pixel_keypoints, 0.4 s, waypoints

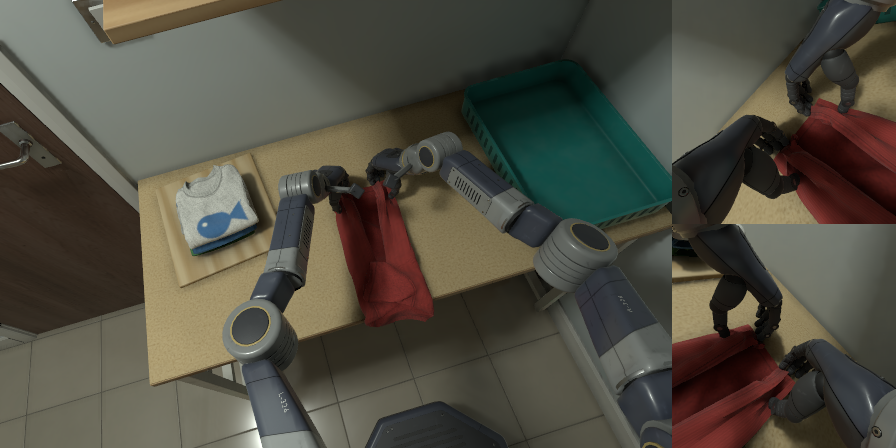R 116 -92 1018, -1 55 83, -65 -64 41, 45, tips 15 17 124, 21 76 126, 4 77 126, -13 78 121, -27 79 109. L 13 -63 1014, 22 49 84, -20 87 -45, 45, tips 15 -17 124, 21 -77 125, 4 -77 125, -13 -77 122, -27 -79 110. Base. Camera 1687, -9 -46 -88

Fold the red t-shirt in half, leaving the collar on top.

R551396503555458501535432504t500500500i500499500m501500500r500497500l500497500 L493418502502480501507443504t500499500i500500500m500499500r500503500l500502500 B500500500
